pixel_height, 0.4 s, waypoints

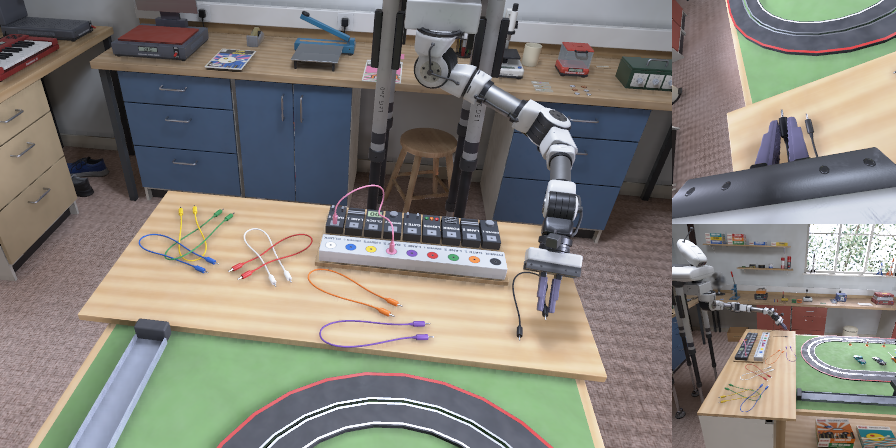R 476 807 830, -17 72 -67, -96 1 26, 12. Base. Camera 890, 1 58 81, 100 -2 0

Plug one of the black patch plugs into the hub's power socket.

R561236245504494499489
